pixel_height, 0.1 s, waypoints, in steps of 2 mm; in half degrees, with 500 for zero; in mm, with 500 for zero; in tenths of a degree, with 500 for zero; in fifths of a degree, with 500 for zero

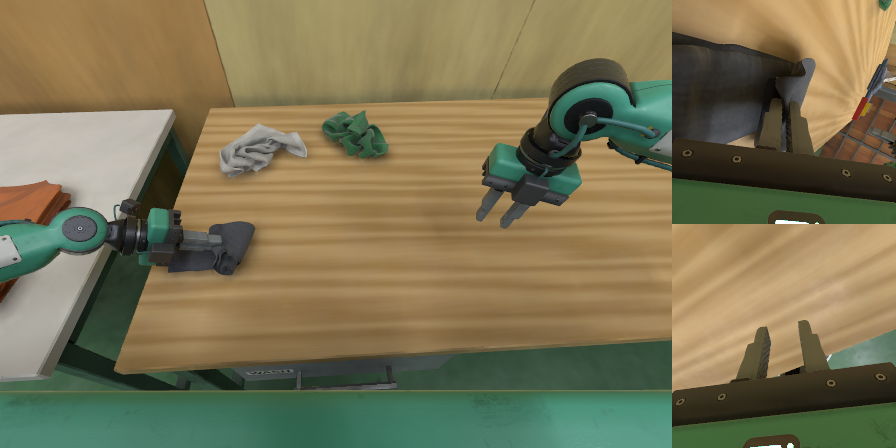R 268 387 317, -8 100 0, 95 8 -32, 30. L -249 500 341, 76 58 30, 54 -82 21, 6. Base. Head 0 52. Camera 1338, 0 79 61, 100 0 0

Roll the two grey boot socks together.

R493215475 L207242417500511500498 B500500500 E500500
